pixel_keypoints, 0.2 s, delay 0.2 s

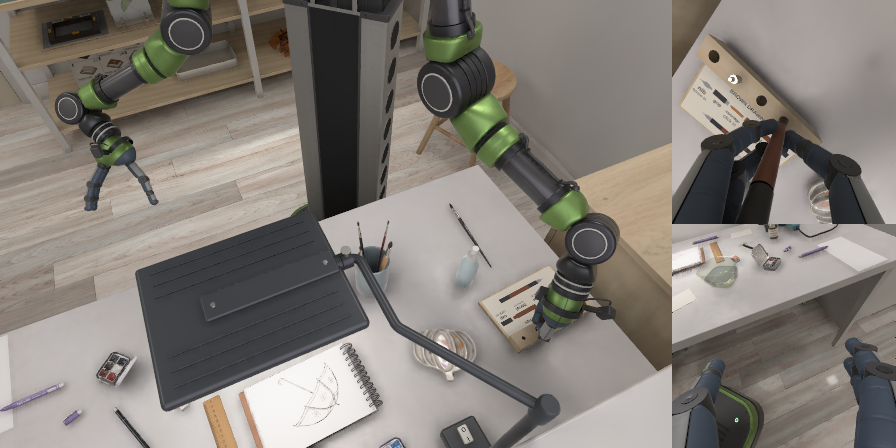R -506 -53 1095, 9 99 8, -100 9 0, 126, tips 0 -75 146, 12 74 147, -12 74 147. L 406 193 910, 9 51 86, -41 80 -43, 0, tips 0 7 144, 12 -14 146, -12 -1 144. Base. Camera 922, -3 -60 -80

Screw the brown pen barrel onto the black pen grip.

R280389499 L715601520697644515706640505t500490495i500510497m500503499 B500500500
